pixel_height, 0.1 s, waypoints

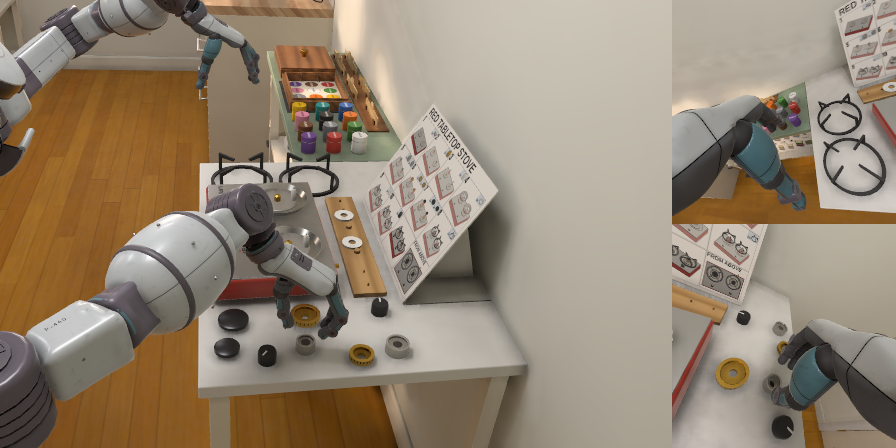R 7 778 895, 1 100 0, 99 0 -17, 45, tips 22 26 154, 33 90 155, 9 91 154. L -228 600 1595, 1 100 1, -87 1 -50, 119, tips 21 14 152, 33 -129 154, 9 -130 154. Base. Camera 843, 4 53 84, 100 -8 0

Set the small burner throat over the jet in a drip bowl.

R305325056500500500501t500500500i500500500m500500500 L227079242500500500499t500500500i500500500m500500500 B500500500
